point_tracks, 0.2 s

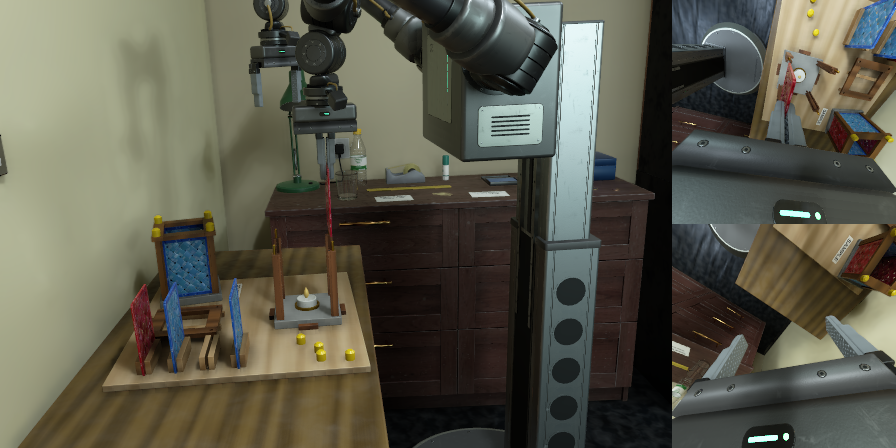R -135 -291 1415, 5 96 27, -66 23 -71, 110. L -17 -93 1098, 4 96 26, -100 6 -6, 2. Base. Camera 488, -5 -96 -27
0: (273.3, 44.8, 1.383)
1: (296.9, 96.1, 1.461)
2: (256.1, 100.8, 1.369)
10: (322.6, 104.0, 1.066)
11: (319.7, 171.7, 1.097)
12: (331.9, 171.0, 1.099)
base: (0.000, 0.000, 0.000)

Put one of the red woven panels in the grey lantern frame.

0: (273.3, 44.9, 1.383)
1: (296.8, 96.2, 1.462)
2: (256.0, 100.9, 1.369)
10: (322.7, 105.7, 1.067)
11: (320.4, 173.2, 1.098)
12: (331.4, 172.6, 1.099)
